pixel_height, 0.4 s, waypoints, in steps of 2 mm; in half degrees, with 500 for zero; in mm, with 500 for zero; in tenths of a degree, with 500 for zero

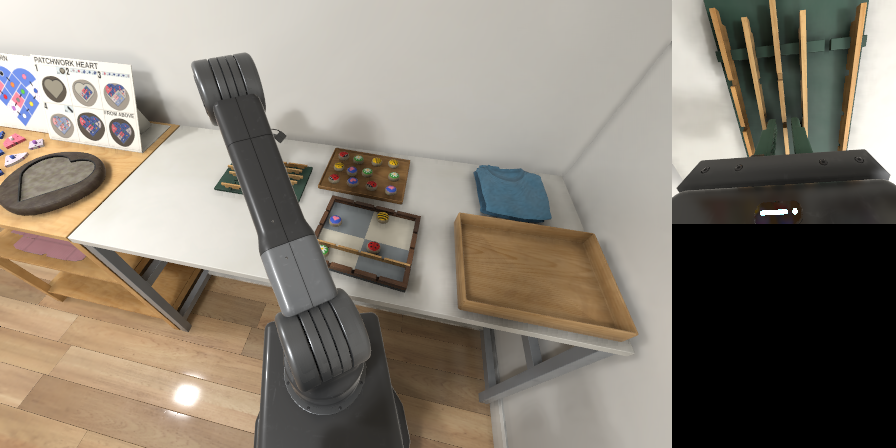R -249 657 793, 0 100 0, -22 0 -98, 20. Base. Camera 1513, 0 77 64, 100 0 0

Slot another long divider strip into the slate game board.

R264169424 B500500500
